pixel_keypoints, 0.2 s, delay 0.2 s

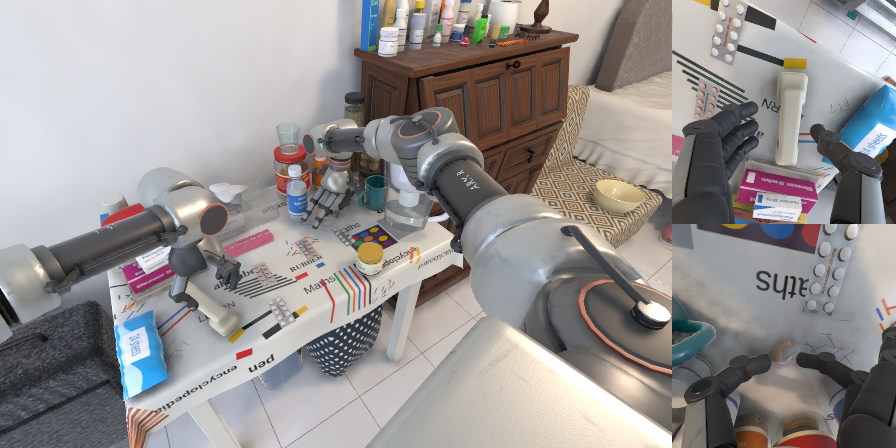R -1 -37 963, -7 80 60, -70 39 -60, 26, tips 0 -23 129, 23 103 129, 0 20 131, -23 102 129. L -254 133 658, 0 76 65, -60 52 -61, 60, tips 0 40 145, 23 -38 147, 0 -38 147, -23 -38 147. Base. Camera 993, 0 -76 -65

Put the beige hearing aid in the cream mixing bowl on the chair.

R501433511503483507494489513t500500500i500500500m500500500r500500500 L342531509345612512376577505t500499500i500500500m500500500r500500500 B500500500
